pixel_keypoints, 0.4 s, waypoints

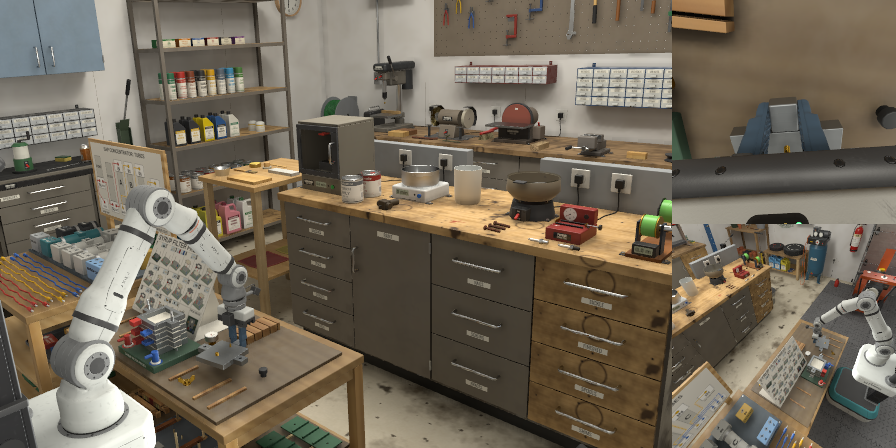R -300 366 1881, 3 96 29, 84 13 -53, 26. Base. Camera 954, -5 -96 -29

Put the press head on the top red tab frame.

R383601496383655490390655502 B500500500
